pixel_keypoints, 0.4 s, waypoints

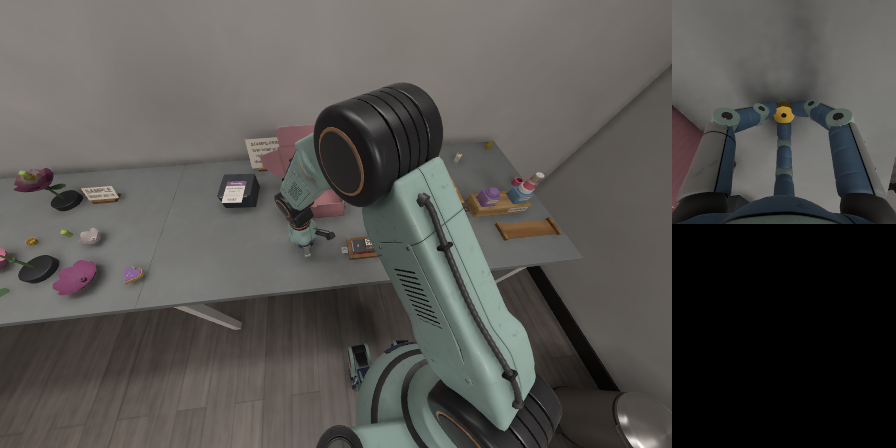R -101 76 764, 0 54 84, -72 59 -37, 18, tips 0 -18 146, 15 9 146, -14 8 146. Base. Head -6 57. Camera 700, 0 -54 -84

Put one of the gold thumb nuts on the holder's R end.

R465502489472527487466533494t500510495i487492493m512492493 B500500500
